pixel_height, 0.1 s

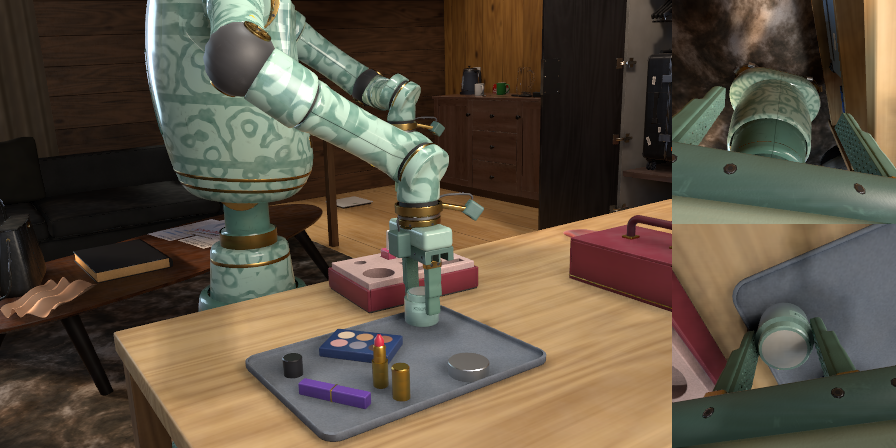R 112 354 932, 1 100 -1, 38 -1 -92, 51. L 134 280 1421, 0 100 0, 2 0 -100, 110. Base. Camera 394, -1 24 97, 100 5 0

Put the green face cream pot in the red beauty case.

R419280070500500500490 L402190114 B500500500
